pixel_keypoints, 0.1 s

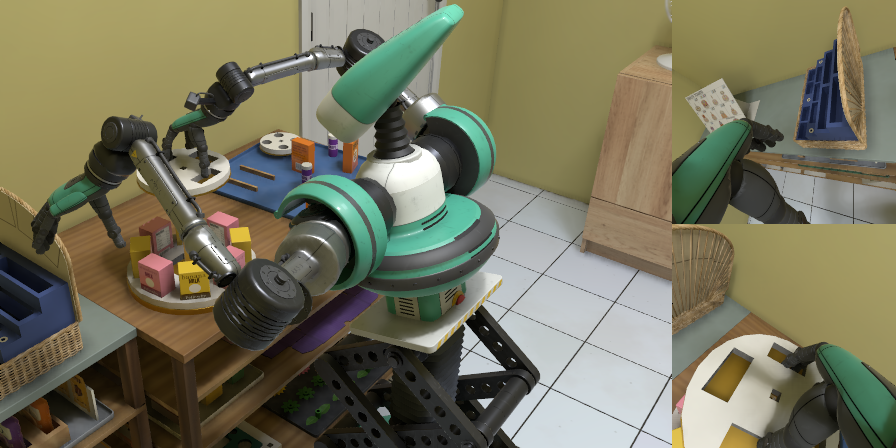R -313 -122 1580, -11 92 39, -84 -29 45, 85, tips 14 -3 125, 23 97 126, 6 98 125, -10 43 55, -22 42 51. L -410 27 1229, -1 86 51, 100 2 -1, 96, tips 15 12 123, 21 -106 124, 4 -106 125, -13 -107 122, -28 -104 102. Base. Camera 1753, 2 -86 -52

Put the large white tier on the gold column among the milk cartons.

R353335504368426506335410502t501530500i499483502m499486500r500499500l500500500 L236425500 B500500500
